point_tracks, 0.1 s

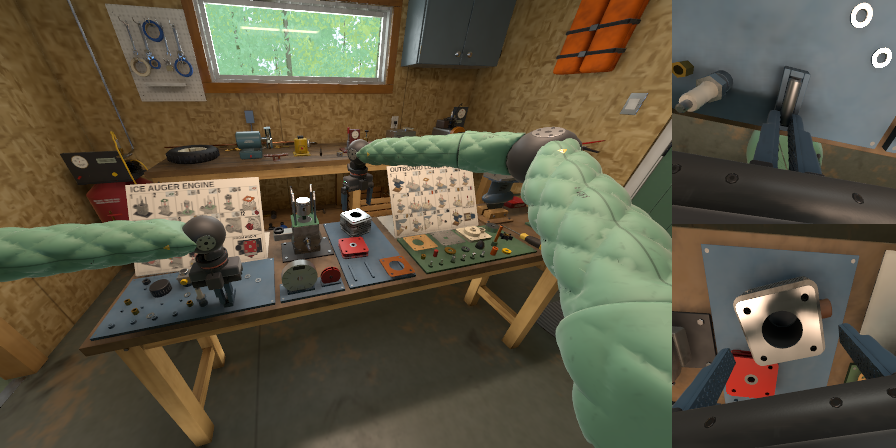R 85 -80 915, 0 86 50, 85 -26 45, 110. L -302 204 618, 0 86 50, 97 -13 22, 10. Base. Camera 517, 0 -86 -50
0: (357.3, 175.0, 0.855)
1: (342.5, 207.2, 0.886)
2: (368.4, 200.1, 0.944)
10: (213.9, 263.3, 0.557)
11: (231.6, 295.8, 0.621)
12: (219.7, 298.1, 0.614)
base: (0.000, 0.000, 0.000)

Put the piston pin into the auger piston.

0: (357.3, 175.0, 0.855)
1: (342.5, 207.2, 0.886)
2: (368.4, 200.1, 0.945)
10: (212.1, 252.5, 0.544)
11: (229.7, 287.0, 0.608)
12: (219.1, 288.9, 0.602)
